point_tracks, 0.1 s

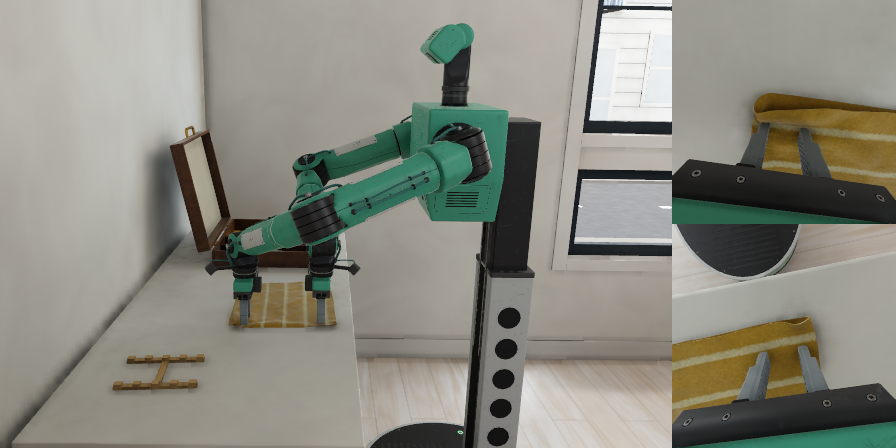R -41 254 1662, -2 97 25, 1 25 -97, 35. L -250 255 1649, -3 97 26, -2 -26 97, 35. Base. Camera 686, 2 -97 -25
0: (320.6, 273.5, 1.632)
1: (320.3, 310.6, 1.689)
2: (320.0, 318.5, 1.635)
10: (243.7, 274.5, 1.618)
11: (245.4, 311.7, 1.676)
12: (242.9, 319.8, 1.622)
base: (0.000, 0.000, 0.000)

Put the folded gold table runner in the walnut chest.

0: (320.7, 273.9, 1.633)
1: (320.3, 311.0, 1.689)
2: (320.0, 318.9, 1.636)
10: (243.9, 274.7, 1.618)
11: (245.5, 311.8, 1.676)
12: (243.0, 320.0, 1.623)
